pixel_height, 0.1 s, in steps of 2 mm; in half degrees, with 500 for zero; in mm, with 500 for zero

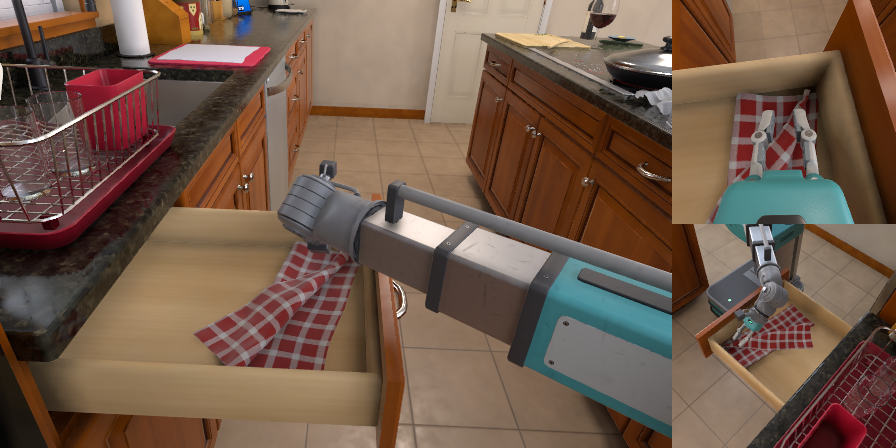R 0 417 678, 14 68 72, 99 -5 -14, 20. Camera 1244, 2 50 87, 100 -3 0

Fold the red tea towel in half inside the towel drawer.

R320239415504495523500
